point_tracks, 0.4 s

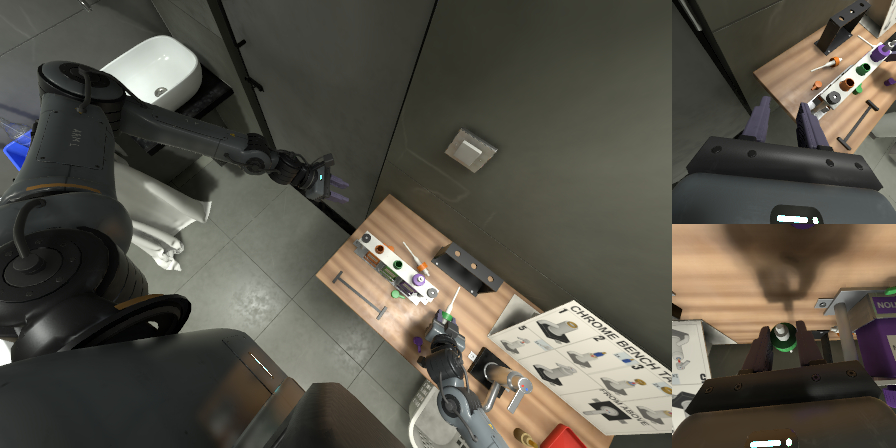R 346 299 802, 39 -24 89, -84 -49 24, 34. L 22 -95 772, 74 23 63, -2 95 -32, 38. Base. Camera 1815, 0 -32 -95
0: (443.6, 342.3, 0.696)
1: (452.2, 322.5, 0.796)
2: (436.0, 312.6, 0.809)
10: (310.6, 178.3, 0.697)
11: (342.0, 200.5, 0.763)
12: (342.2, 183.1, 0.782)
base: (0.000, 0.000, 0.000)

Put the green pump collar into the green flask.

0: (448.9, 338.1, 0.621)
1: (460.0, 313.5, 0.715)
2: (442.3, 312.7, 0.737)
10: (310.6, 178.3, 0.697)
11: (342.1, 200.5, 0.763)
12: (342.3, 183.1, 0.782)
